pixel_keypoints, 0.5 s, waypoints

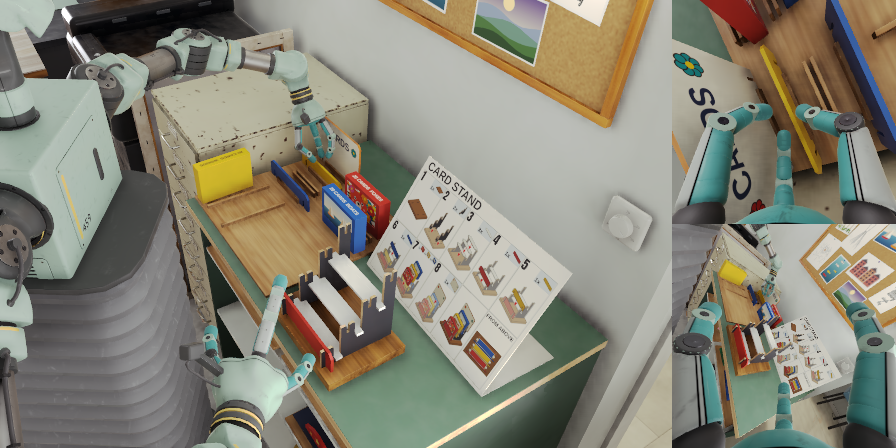R -96 143 840, 10 -55 83, 97 -14 -21, 142, tips 0 -82 147, 71 41 147, -71 41 147. L -42 -189 1667, 30 91 29, -83 39 -38, 32, tips 0 24 147, 21 -12 147, -20 -12 147. Base. Camera 1017, 1 -77 -64

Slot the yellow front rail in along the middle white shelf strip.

R410755500375662500486644500t500500500m500500500 L472351510479418511491409509t500500500i500500500m500500500 B500500500
